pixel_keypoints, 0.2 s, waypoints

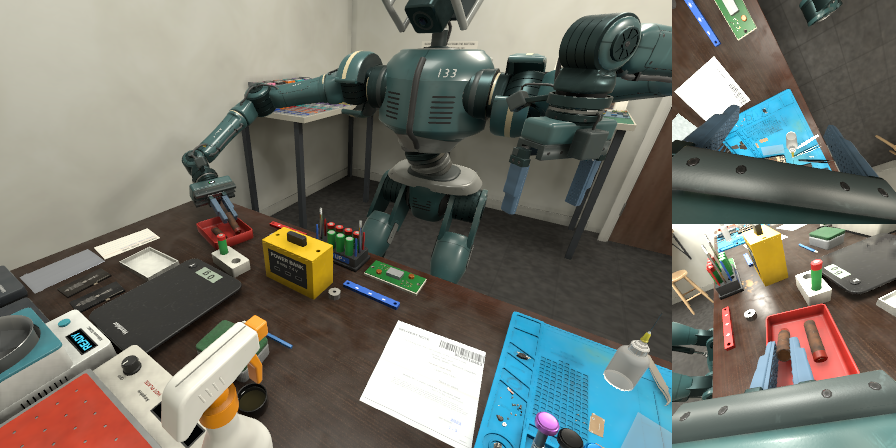R -283 -20 857, 57 74 -36, -76 31 -57, 16. L 315 -36 493, -1 88 48, 97 -12 23, 110. Base. Camera 436, 0 -88 -48

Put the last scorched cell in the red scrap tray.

R373440500401483504384491496 L733342500 B500500500
